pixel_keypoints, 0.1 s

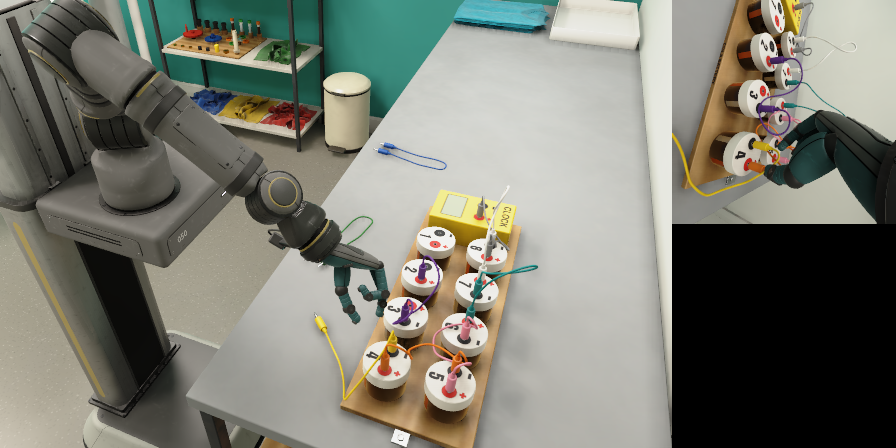R 46 128 764, 18 98 7, 93 -20 30, 13, tips 13 21 104, 13 58 105, 5 36 62. Base. Camera 730, -1 -78 -63

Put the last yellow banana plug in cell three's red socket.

R508509487515634496538620500t500500500i500500500m500500500 B500500500
